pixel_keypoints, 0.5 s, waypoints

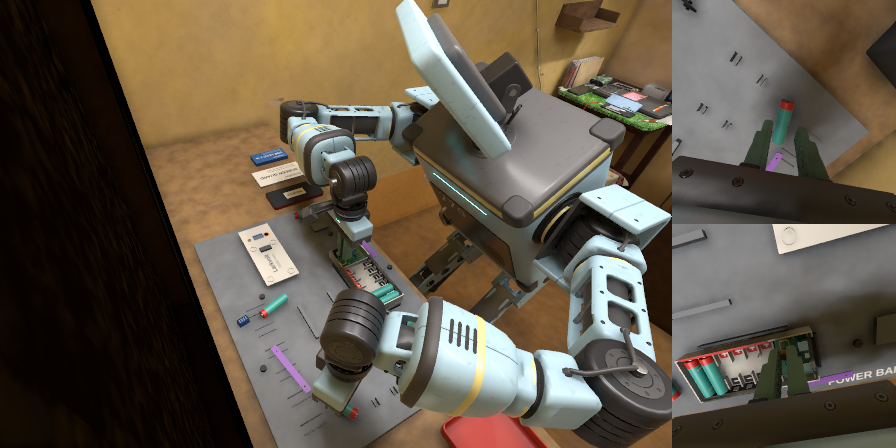R 21 63 826, -5 73 68, -50 -61 61, 8. L 11 279 589, -5 73 68, -53 56 -64, 28. Base. Camera 1483, 5 -73 -68

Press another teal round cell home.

R511488512509550514505542508 L509710532496779528511743527 B500500500
